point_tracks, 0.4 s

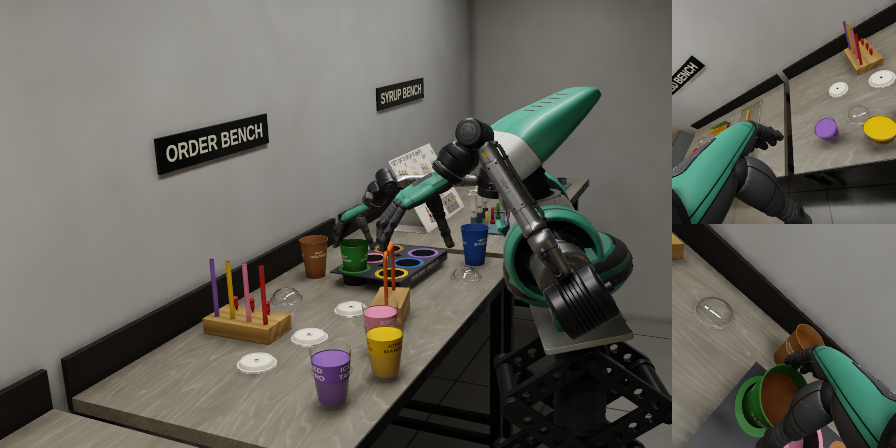R 53 63 2214, 5 96 26, -92 -6 40, 96, tips 15 -12 123, 21 105 124, 4 106 125, -13 107 122, -27 101 104. L 147 33 1349, 5 96 26, 99 -2 -14, 96, tips 15 12 123, 21 -106 124, 4 -106 125, -13 -107 122, -28 -104 102. Base. Camera 751, -5 -97 -26
0: (350.9, 204.9, 2.182)
1: (371.0, 245.3, 2.191)
2: (335.0, 242.6, 2.237)
3: (0.015, -0.012, 0.123)
4: (0.021, 0.105, 0.124)
5: (0.004, 0.106, 0.125)
6: (-0.013, 0.107, 0.122)
7: (-0.027, 0.101, 0.104)
10: (414.0, 176.2, 1.318)
11: (447.9, 240.6, 1.341)
12: (383.7, 241.4, 1.357)
13: (0.015, 0.012, 0.123)
14: (0.021, -0.106, 0.124)
15: (0.004, -0.106, 0.125)
16: (-0.013, -0.107, 0.122)
17: (-0.028, -0.104, 0.102)
base: (0.000, 0.000, 0.000)

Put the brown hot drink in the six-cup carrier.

0: (341.6, 185.4, 2.184)
1: (360.9, 226.3, 2.188)
2: (326.6, 223.1, 2.243)
4: (0.021, 0.106, 0.124)
5: (0.004, 0.107, 0.125)
7: (-0.028, 0.105, 0.102)
10: (414.0, 176.2, 1.318)
11: (447.9, 240.6, 1.340)
12: (383.7, 241.4, 1.356)
